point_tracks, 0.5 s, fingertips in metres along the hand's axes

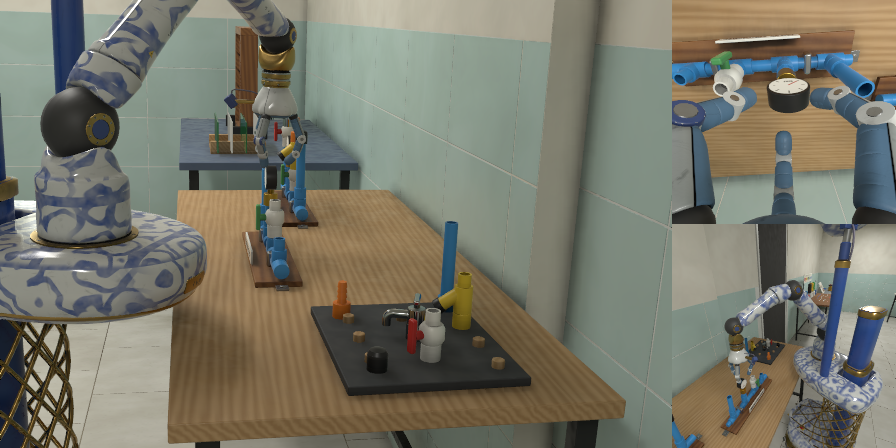R -131 -137 1711, -6 96 27, 39 -23 89, 53, tips 0 -37 146, 31 18 146, -27 15 145. Base. Camera 1259, 3 -97 -25
0: (274.3, 99.3, 1.678)
1: (263.8, 159.9, 1.678)
2: (280.0, 154.4, 1.743)
3 thumb: (0.000, -0.037, 0.146)
4 index: (0.031, 0.018, 0.146)
5 middle: (-0.027, 0.015, 0.145)
base: (0.000, 0.000, 0.000)

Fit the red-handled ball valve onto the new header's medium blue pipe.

0: (297.3, 102.7, 1.577)
1: (284.2, 167.9, 1.569)
2: (304.8, 160.5, 1.649)
3 thumb: (0.000, -0.043, 0.147)
4 index: (0.038, 0.022, 0.147)
5 middle: (-0.037, 0.021, 0.146)
